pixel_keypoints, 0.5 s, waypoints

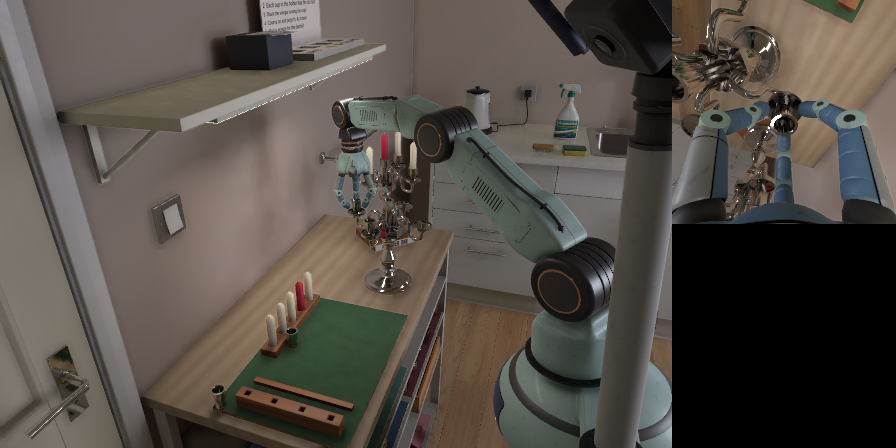R 57 -63 1370, 8 91 40, -83 -16 53, 39, tips 0 -27 147, 24 14 146, -24 13 146. Base. Camera 775, -4 -90 -43

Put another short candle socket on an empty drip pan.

R514387487528452485507447489t500496500i503501500m497502500 B500500500
